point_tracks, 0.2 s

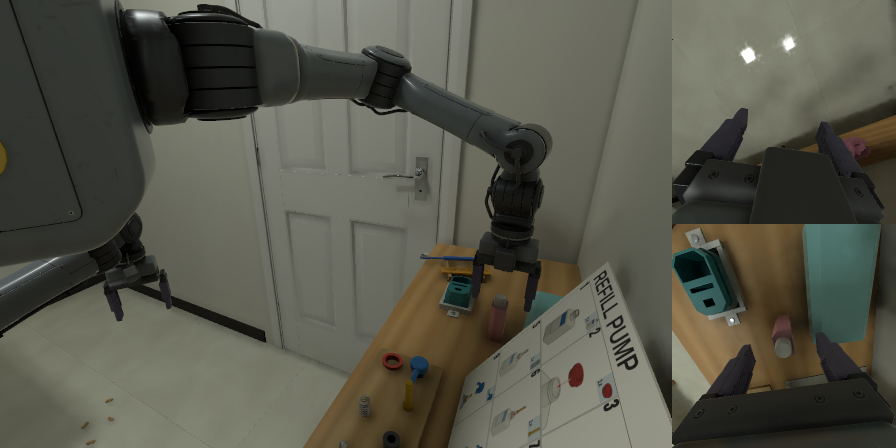R 325 142 651, 5 93 36, 84 16 -53, 81. L -460 201 796, 5 93 36, 92 -18 34, 94. Base. Camera 479, -5 -93 -36
0: (508.9, 239.3, 0.608)
1: (473.1, 288.4, 0.678)
2: (529.9, 302.5, 0.625)
10: (129.8, 262.4, 0.753)
11: (169.4, 300.7, 0.815)
12: (116.1, 313.5, 0.776)
base: (0.000, 0.000, 0.000)

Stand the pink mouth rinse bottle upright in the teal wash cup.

0: (507.2, 250.9, 0.617)
1: (477.7, 299.8, 0.681)
2: (521.8, 311.3, 0.638)
10: (129.9, 262.4, 0.753)
11: (169.4, 300.6, 0.816)
12: (116.2, 313.4, 0.776)
